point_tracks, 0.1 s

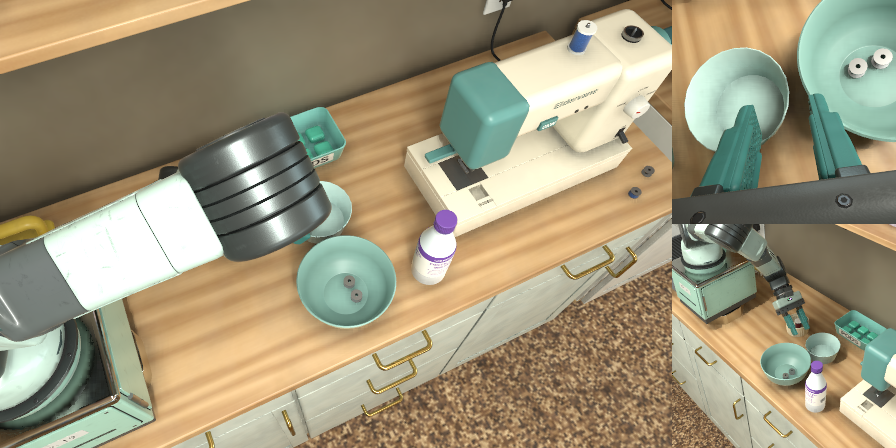R -67 1 889, 65 17 74, 24 87 -42, 38. Camera 892, 0 -49 -87
0: (240.2, 210.3, 0.801)
1: (292.1, 209.0, 0.901)
2: (299.4, 239.0, 0.877)

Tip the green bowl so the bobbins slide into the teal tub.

0: (266.9, 232.7, 0.783)
1: (317.6, 226.8, 0.883)
2: (325.9, 258.3, 0.859)
